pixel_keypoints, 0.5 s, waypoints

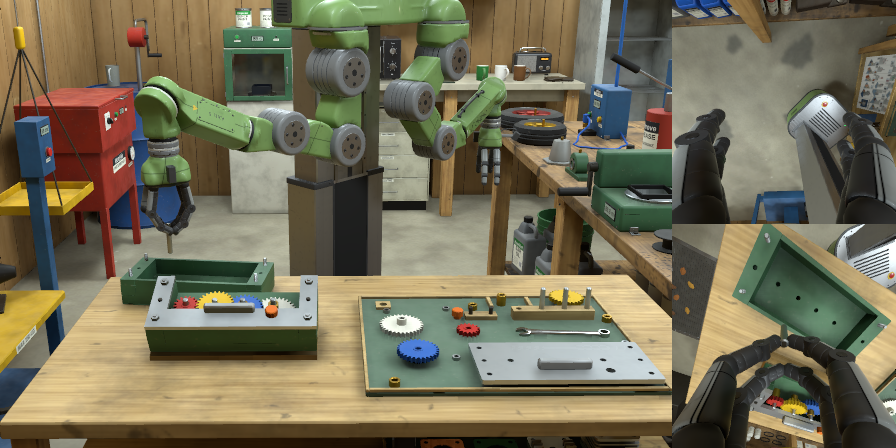R -333 6 1475, 1 95 31, 89 -15 43, 4, tips 18 -10 146, 18 11 146, -18 5 144, -18 -6 144. L 465 -151 2255, 0 95 31, -6 31 -95, 126, tips 18 74 147, 18 -74 147, -18 -74 147, -18 74 147. Base. Camera 1498, 0 -95 -31

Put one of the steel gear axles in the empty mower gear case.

R312424541313508541321507539t500513494i500481491m500488494r500513494 L651368500 B500500500
